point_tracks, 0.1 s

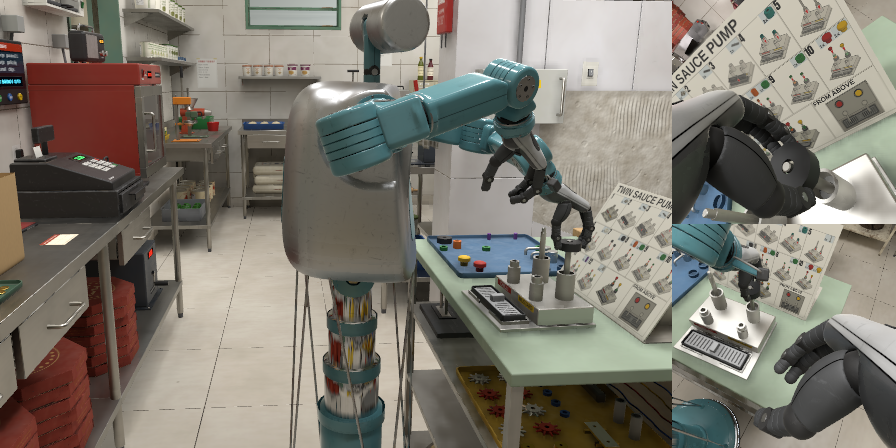R 302 -63 1110, -36 71 61, 93 29 21, 40, tips 15 19 125, 21 74 125, 4 74 125. L 518 41 1343, 1 98 21, -95 8 -30, 43, tips 15 -16 124, 24 -74 126, 6 -75 125. Base. Camera 529, 0 -97 -23
0: (537.2, 136.2, 1.036)
1: (485.9, 183.5, 1.103)
2: (514.8, 193.5, 1.116)
3: (0.015, 0.019, 0.125)
4: (0.021, 0.074, 0.125)
5: (0.004, 0.074, 0.125)
10: (573.2, 187.8, 1.318)
11: (557.3, 242.8, 1.334)
12: (581.3, 240.3, 1.353)
13: (0.015, -0.016, 0.124)
14: (0.024, -0.074, 0.126)
15: (0.006, -0.075, 0.125)
base: (0.000, 0.000, 0.000)

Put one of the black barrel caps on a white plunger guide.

0: (537.4, 136.3, 1.036)
1: (486.1, 183.5, 1.103)
2: (515.0, 193.5, 1.116)
5: (0.004, 0.074, 0.124)
10: (571.8, 198.2, 1.323)
11: (558.8, 252.6, 1.341)
12: (577.1, 250.6, 1.356)
13: (0.016, -0.027, 0.123)
14: (0.023, -0.069, 0.124)
15: (0.006, -0.068, 0.124)
